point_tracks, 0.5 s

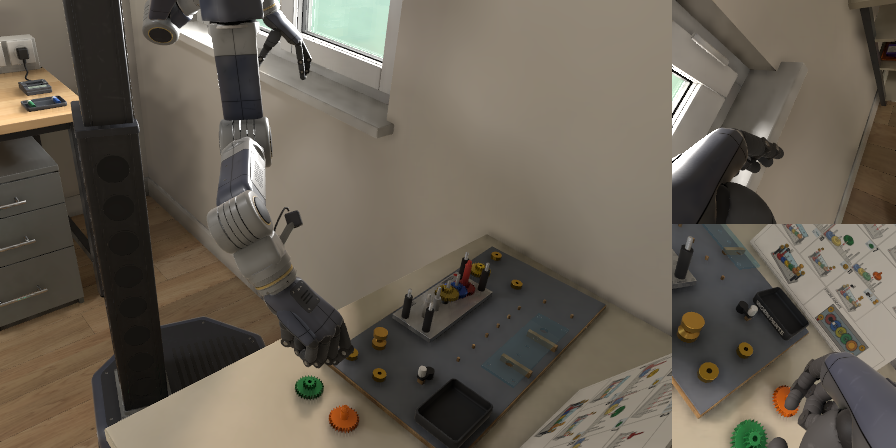R -34 198 825, -8 85 52, 90 28 -32, 15, tips 18 25 107, 17 68 108, 7 44 74, -10 39 65, -22 40 57. L -139 -389 1404, -25 83 50, -97 -18 -19, 96, tips 15 12 123, 21 -106 124, 4 -106 125, -13 -107 122, -28 -104 102. Base. Camera 671, 8 -85 -53
0: (316.9, 293.3, 0.762)
1: (301.5, 353.0, 0.830)
2: (322.9, 361.5, 0.819)
3: (0.018, 0.025, 0.107)
4: (0.017, 0.068, 0.108)
5: (0.007, 0.044, 0.074)
6: (-0.010, 0.039, 0.065)
7: (-0.022, 0.040, 0.057)
10: (289.6, 20.0, 1.344)
11: (256.7, 62.9, 1.393)
12: (302.1, 73.5, 1.415)
13: (0.015, 0.012, 0.123)
14: (0.021, -0.106, 0.124)
15: (0.004, -0.106, 0.125)
16: (-0.013, -0.107, 0.122)
17: (-0.028, -0.104, 0.102)
base: (0.000, 0.000, 0.000)

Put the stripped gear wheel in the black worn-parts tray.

0: (372.8, 242.2, 0.793)
1: (353.5, 303.5, 0.862)
2: (374.8, 311.1, 0.850)
4: (0.018, 0.068, 0.108)
6: (-0.009, 0.040, 0.065)
7: (-0.021, 0.039, 0.059)
